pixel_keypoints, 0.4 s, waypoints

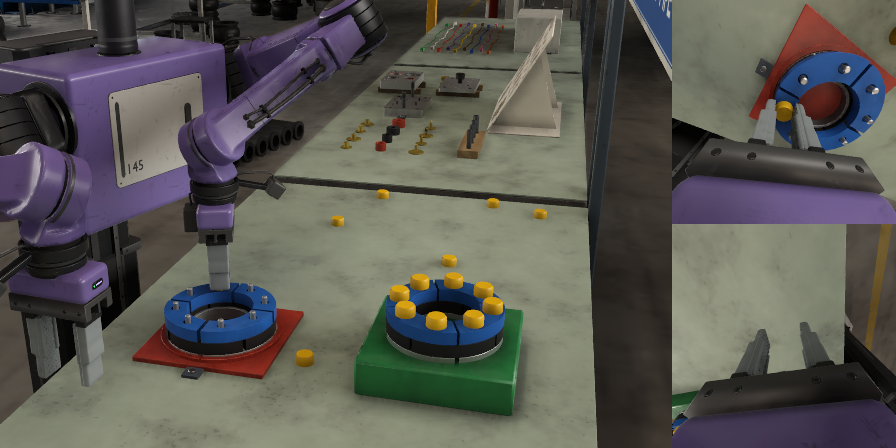R -293 157 924, 0 93 36, -95 -11 30, 44. L -173 79 1253, 1 93 36, 9 36 -93, 25. Base. Camera 595, 0 -93 -36

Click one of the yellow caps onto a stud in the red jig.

R222564498260720499211706499 L379464500383588496385566503 B500500500
